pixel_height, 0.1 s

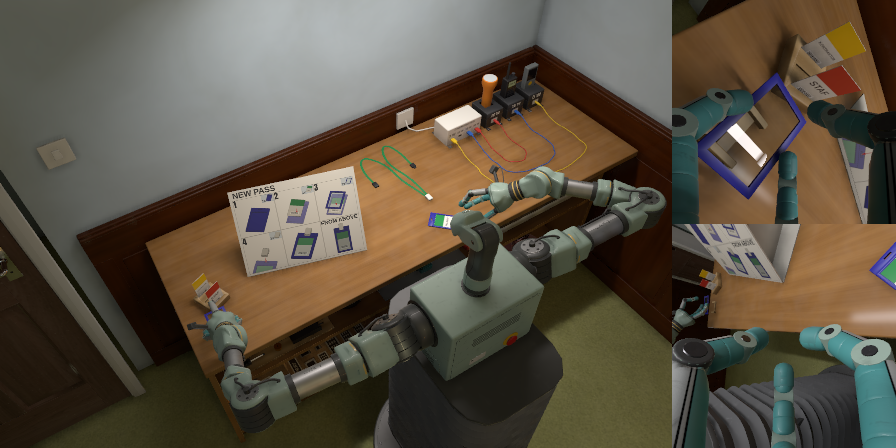R 323 1347 1234, -83 55 12, 54 84 -8, 30, tips 0 -23 146, 20 12 146, -20 11 146. L -464 1497 961, -38 60 70, -29 -80 53, 55, tips 0 30 145, 36 -16 147, -35 -16 147. Base. Camera 1569, -5 75 66, 100 7 0

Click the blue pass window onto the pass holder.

R466207222500500500501t500499500i500500500m500500500 L217316073500501500486t500500500i487503497m513503497 B500500500
